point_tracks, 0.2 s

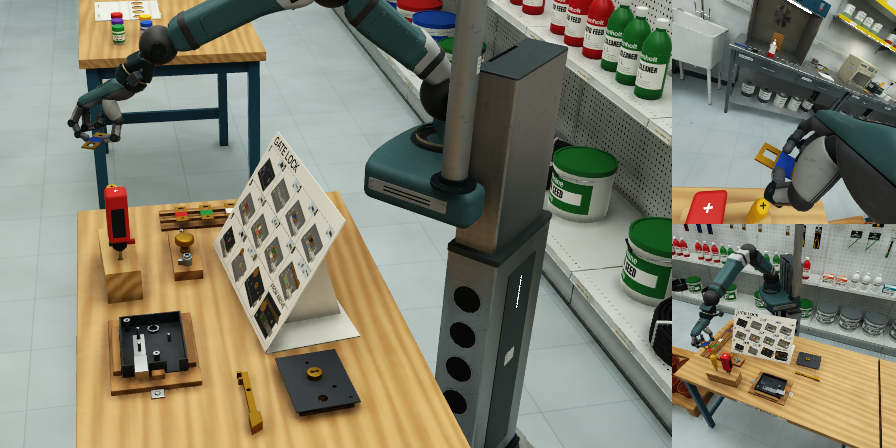R -480 -160 1872, -11 97 21, -97 -15 18, 13, tips 17 26 107, 18 65 109, 6 44 65. Base. Camera 1080, 3 -87 -48
0: (97.4, 82.2, 1.847)
1: (101.7, 143.8, 1.869)
2: (86.2, 141.5, 1.875)
3: (0.017, 0.026, 0.107)
4: (0.018, 0.065, 0.109)
5: (0.006, 0.044, 0.065)
base: (0.000, 0.000, 0.000)

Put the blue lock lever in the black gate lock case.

0: (95.9, 92.0, 1.788)
1: (98.8, 155.0, 1.812)
2: (88.9, 153.9, 1.814)
3: (0.017, 0.029, 0.105)
4: (0.018, 0.061, 0.107)
